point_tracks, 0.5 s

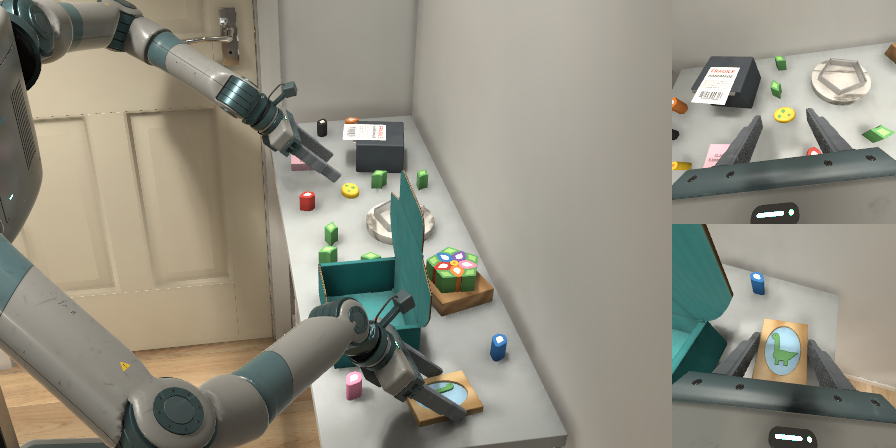R 175 270 1339, 66 48 57, 29 54 -79, 84. L -14 -129 1821, 71 50 50, 19 55 -81, 80. Base. Camera 1777, 0 -83 -56
0: (397.3, 362.1, 1.270)
1: (431.1, 369.1, 1.380)
2: (456.7, 414.2, 1.297)
10: (288.3, 133.9, 1.762)
11: (333.0, 175.5, 1.781)
12: (324.7, 153.2, 1.862)
base: (0.000, 0.000, 0.000)

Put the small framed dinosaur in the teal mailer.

0: (394.6, 355.5, 1.255)
1: (428.6, 364.2, 1.363)
2: (453.5, 404.7, 1.289)
10: (288.3, 133.9, 1.761)
11: (333.0, 175.5, 1.781)
12: (324.7, 153.2, 1.862)
